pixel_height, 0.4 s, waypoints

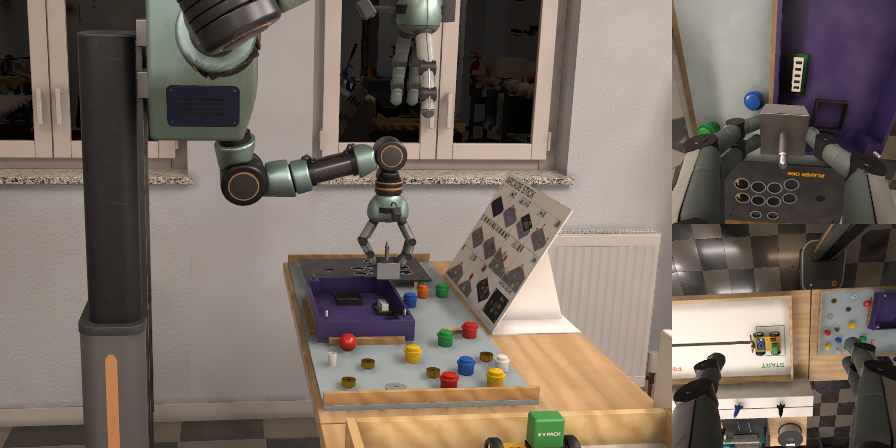R 108 115 1200, 0 100 0, -13 0 99, 126, tips 0 -75 146, 12 74 147, -12 74 147. L 124 534 1911, 1 100 0, -99 1 -14, 43, tips 0 30 145, 12 -30 146, -12 -30 146. Base. Camera 649, 1 23 97, 100 -2 0

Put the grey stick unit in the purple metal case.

R415099534500500500500 L349268094499503501485t500464484i500529490m500529491 B500500500
